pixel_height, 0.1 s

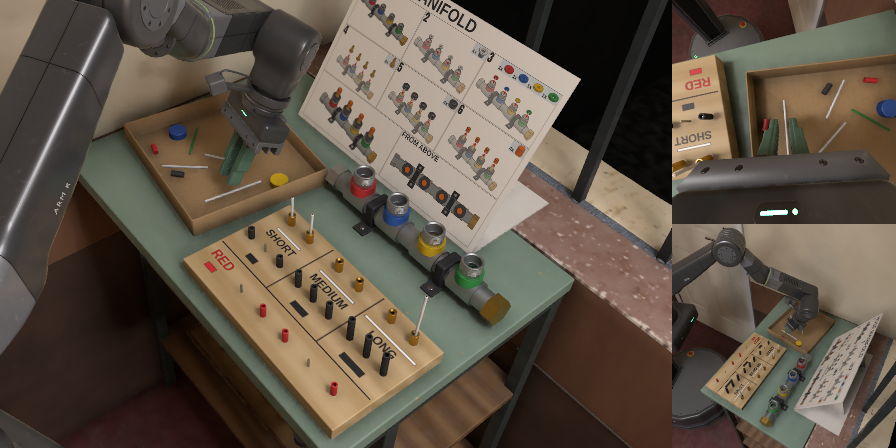R -110 807 884, -37 90 -24, -53 0 85, 15. Base. Camera 855, 5 72 70, 100 -7 0

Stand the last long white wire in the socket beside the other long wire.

R230177037500500500500 B500500500
